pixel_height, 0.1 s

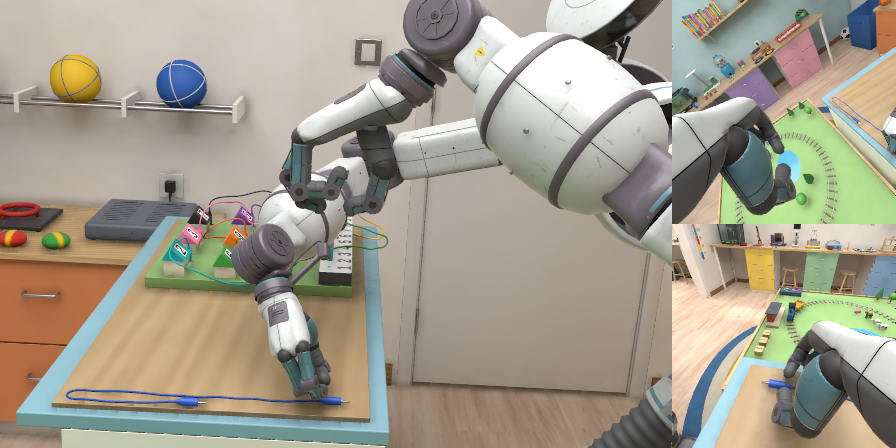R 10 660 1284, 48 87 -6, -12 0 -99, 7, tips 25 38 134, 26 78 135, 9 54 93. L 11 282 988, 0 100 0, 100 0 -9, 7, tips 24 -38 133, 26 -78 135, 8 -54 93. Base. Camera 688, 1 28 96, 100 -5 0

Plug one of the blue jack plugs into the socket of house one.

R329400014500499500499t500500500i500500500m500500500 L333215406500500500501t500500500i500500500m500500500
